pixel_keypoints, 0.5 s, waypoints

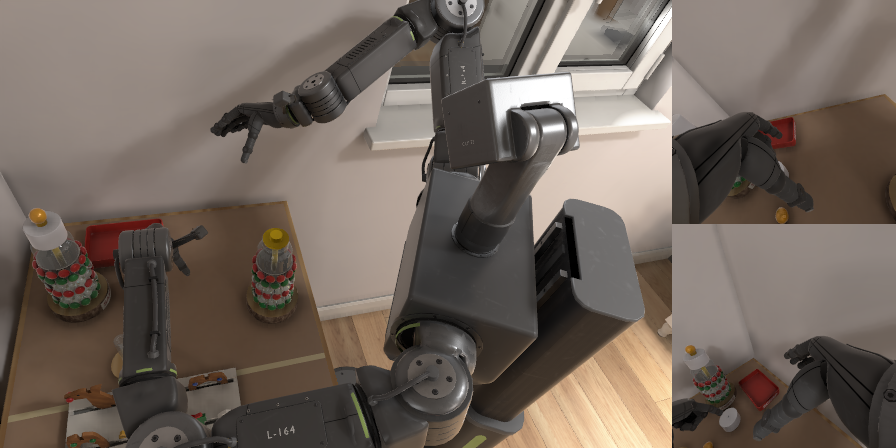R -202 -154 869, -63 76 16, -65 -63 43, 81, tips 13 -10 103, 18 89 104, 3 90 105, -11 90 102, -24 88 86. L -311 58 871, 12 49 86, 62 64 -45, 55, tips 13 7 104, 12 -85 105, 6 -36 62, -8 -34 56, -18 -33 50. Base. Camera 915, 14 -65 -74

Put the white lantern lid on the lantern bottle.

R432303500409401500380358500i500500500r500500500 L289527626307601595296558600t500500500i500500500m500500499r500500500l501500499 B500500500
